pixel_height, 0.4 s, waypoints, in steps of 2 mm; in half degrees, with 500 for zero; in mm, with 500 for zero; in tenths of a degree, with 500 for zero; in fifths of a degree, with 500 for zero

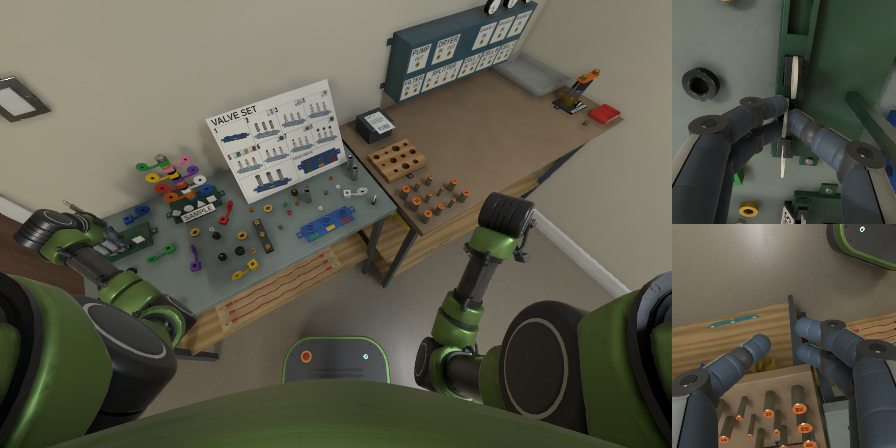R 391 636 285, 0 100 0, -93 0 -37, 20, tips 0 -19 145, 12 18 147, -12 18 147. L -676 723 337, 4 100 2, -50 0 86, 0, tips 0 9 145, 12 -6 146, -12 -5 146. Base. Head 0 60. Camera 1551, 0 87 50, 100 0 0

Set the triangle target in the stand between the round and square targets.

R478249458500500500501t500500500i500501500m500501500 L118246414500500500500t500488495i500509496m500509496 B500500500 E499499
